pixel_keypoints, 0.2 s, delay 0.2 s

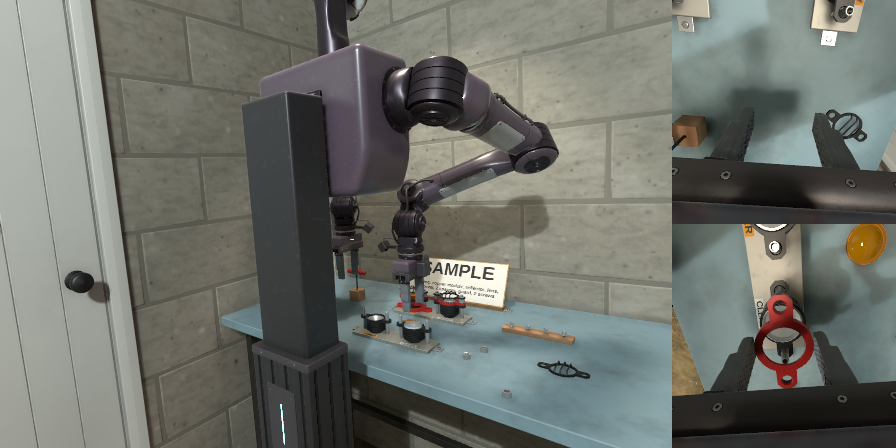R 199 205 997, 7 99 11, 65 -13 75, 55. L 39 153 1210, 7 99 11, -66 13 -74, 55. Base. Camera 439, -7 -99 -11

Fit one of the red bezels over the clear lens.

R572550499568623502582612496 L509515500504575500519567500 B500500500
